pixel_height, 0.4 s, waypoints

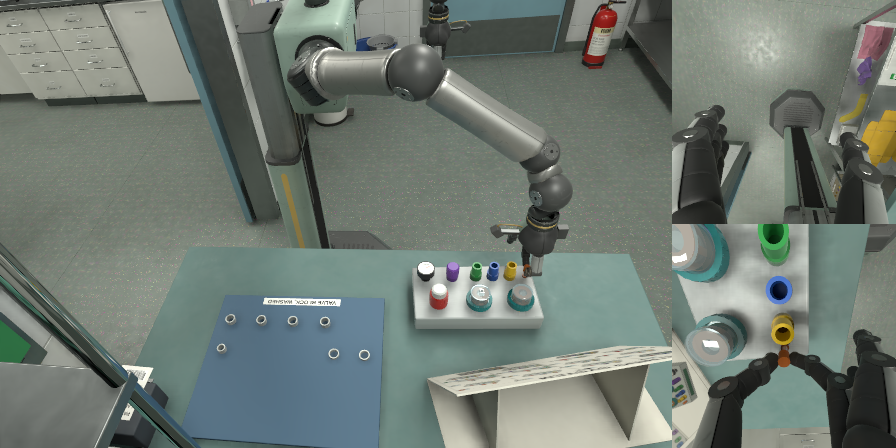R 342 855 655, 0 100 1, 7 -1 100, 9, tips 0 -14 145, 23 83 143, 0 13 146, -23 82 143. L 238 710 1371, 0 100 0, -12 0 -99, 126, tips 0 76 145, 23 -74 147, 0 -74 147, -23 -74 147. Base. Camera 945, -9 71 70, 99 12 0

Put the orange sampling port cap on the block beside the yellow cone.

R527265089499500499491t500506498i500500500m500492497r500500500 L435065236 B500500500
